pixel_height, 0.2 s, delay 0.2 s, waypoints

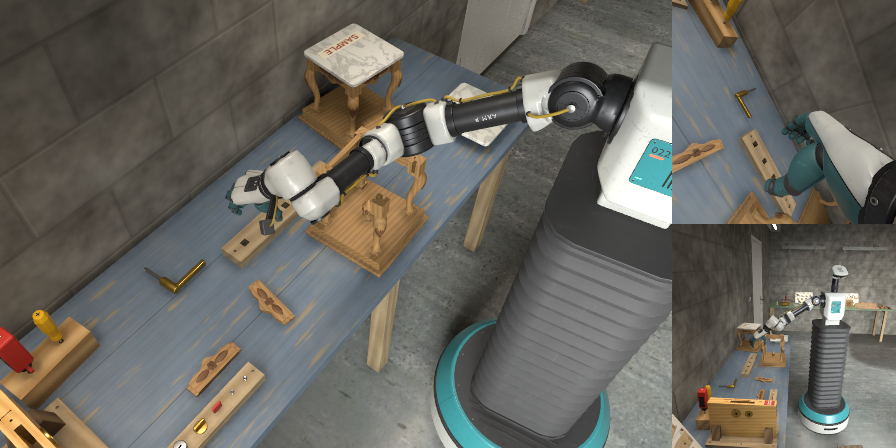R -168 982 798, 10 96 26, -96 2 29, 75, tips 15 2 124, 21 92 126, 4 92 125, -13 92 122, -27 90 109. Base. Camera 1268, 0 79 62, 100 0 0

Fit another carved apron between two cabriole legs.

R257213286501499500501t500500500i500500500m500500500r500500500l499503499 B572428629
